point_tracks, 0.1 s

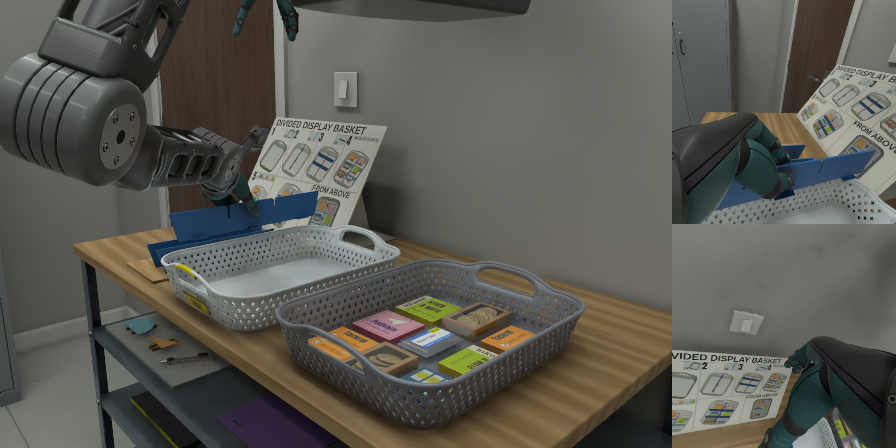R -155 -413 1229, -8 95 30, 99 3 16, 96, tips 15 -12 123, 21 106 124, 4 106 125, -13 107 122. L -160 -30 1068, 46 58 68, 66 29 -69, 0, tips 15 -38 123, 21 -53 126, 4 -52 124, -13 -49 122. Base. Camera 367, 0 -97 -25
0: (265.6, -28.7, 1.193)
1: (236.1, 29.4, 1.220)
2: (290.2, 33.8, 1.238)
3: (0.015, -0.012, 0.123)
4: (0.021, 0.106, 0.124)
5: (0.004, 0.106, 0.125)
6: (-0.013, 0.107, 0.122)
10: (211.0, 166.0, 0.987)
11: (252.7, 208.6, 1.061)
12: (246.7, 205.8, 1.075)
13: (0.015, -0.038, 0.123)
14: (0.021, -0.053, 0.126)
15: (0.004, -0.052, 0.124)
16: (-0.013, -0.049, 0.122)
base: (0.000, 0.000, 0.000)

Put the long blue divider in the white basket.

0: (265.5, -28.6, 1.193)
1: (236.1, 29.5, 1.220)
2: (290.2, 33.9, 1.238)
10: (223.6, 170.3, 0.948)
11: (267.7, 214.8, 1.018)
12: (261.9, 211.7, 1.032)
13: (0.016, -0.047, 0.121)
14: (0.021, -0.046, 0.123)
15: (0.004, -0.052, 0.123)
16: (-0.012, -0.046, 0.121)
